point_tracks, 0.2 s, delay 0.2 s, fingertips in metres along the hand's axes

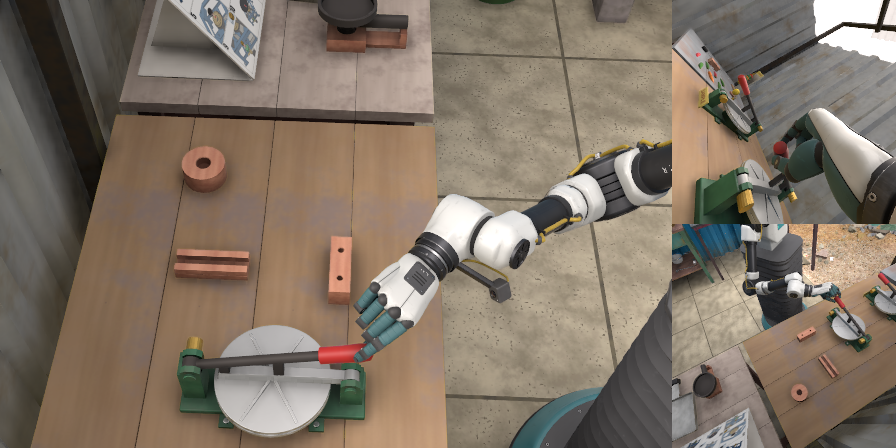R 37 168 1106, -66 71 25, -18 17 -97, 8, tips 17 32 124, 15 64 124, 6 45 63, -11 43 56, -22 41 51. Base. Camera 1148, 1 -58 -82
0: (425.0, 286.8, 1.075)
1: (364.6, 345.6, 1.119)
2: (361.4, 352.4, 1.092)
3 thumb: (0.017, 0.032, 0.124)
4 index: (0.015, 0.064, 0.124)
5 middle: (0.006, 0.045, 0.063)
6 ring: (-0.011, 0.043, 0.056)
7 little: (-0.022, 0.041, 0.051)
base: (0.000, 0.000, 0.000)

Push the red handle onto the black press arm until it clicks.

0: (425.6, 287.9, 1.075)
1: (364.7, 347.6, 1.115)
2: (362.4, 352.4, 1.096)
3 thumb: (0.021, 0.072, 0.102)
4 index: (0.023, 0.026, 0.104)
5 middle: (0.006, 0.046, 0.063)
6 ring: (-0.010, 0.042, 0.056)
7 little: (-0.021, 0.041, 0.051)
